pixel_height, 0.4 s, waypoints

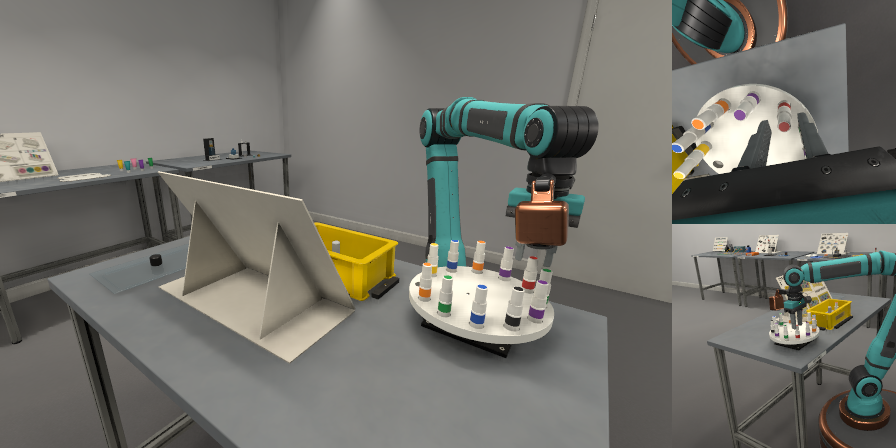R 370 254 584, 0 100 0, 80 0 -60, 36. Camera 386, 0 31 95, 100 0 0

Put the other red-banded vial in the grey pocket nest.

R531263117500500500500
